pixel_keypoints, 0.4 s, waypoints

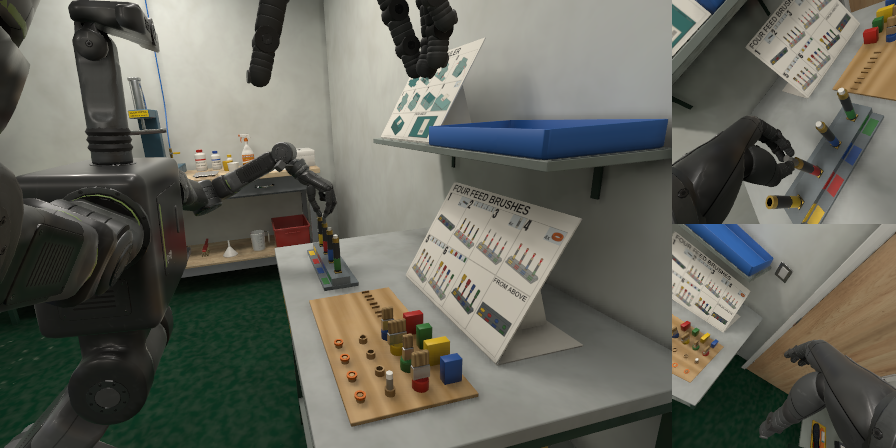R 4 -115 265, 7 96 28, 98 -13 18, 96, tips 15 -12 123, 21 106 124, 4 106 125, -13 107 122, -28 104 102. L -42 -35 1173, 11 95 29, -97 4 23, 4, tips 15 -38 124, 24 -56 125, 6 -57 125, -10 -41 61, -22 -40 55. Base. Camera 462, -7 -96 -28

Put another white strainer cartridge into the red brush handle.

R494073502424265498580257503 L481435505484490504488491506t500496499i499503499m500501499r501501501l500500500 B501500500
